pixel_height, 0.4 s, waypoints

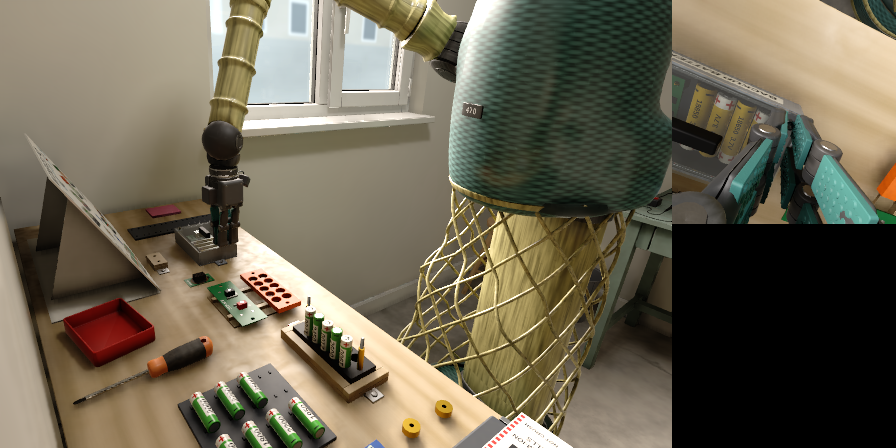R -239 427 928, -1 100 -2, 72 -1 -70, 7. Base. Camera 484, 2 38 93, 100 -6 0

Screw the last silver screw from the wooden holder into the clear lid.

R225234057501610499493 B500500500
